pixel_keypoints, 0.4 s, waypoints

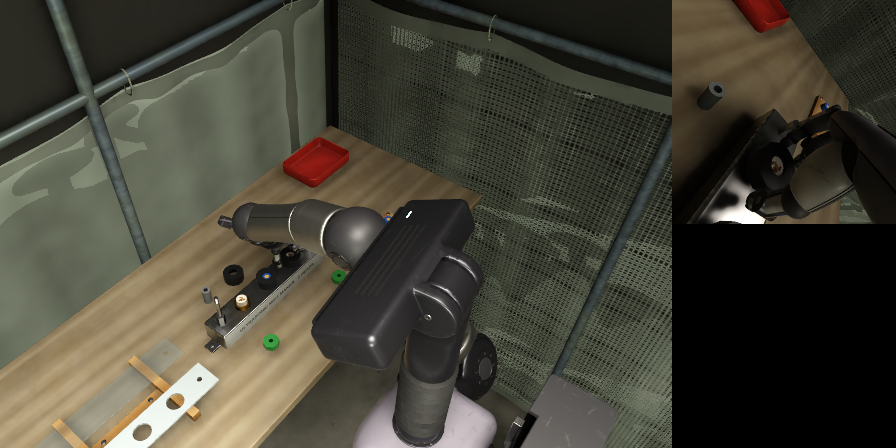R -95 64 1232, 1 71 70, 65 -54 54, 36, tips 12 6 104, 12 72 106, 6 37 62, -8 34 55. Base. Camera 977, -1 -71 -71

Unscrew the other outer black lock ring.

R450481500445554502463534498t500505500i500496500m500500500r500500500 B500500500
